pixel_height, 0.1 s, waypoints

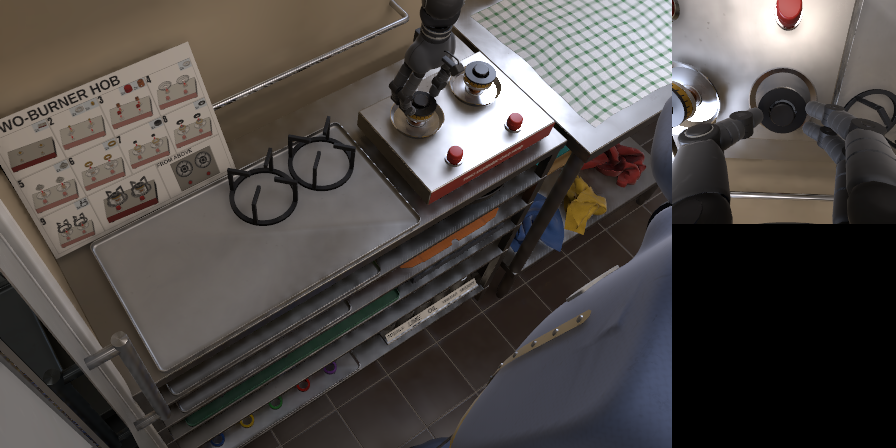R 231 1084 1005, -1 100 0, -83 0 -56, 55, tips 0 -39 177, 15 38 178, -15 38 178. Base. Camera 1229, 4 85 53, 100 -4 0

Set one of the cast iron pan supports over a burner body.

R420094148500500499499t500500500i500499500m500499500 B500500500
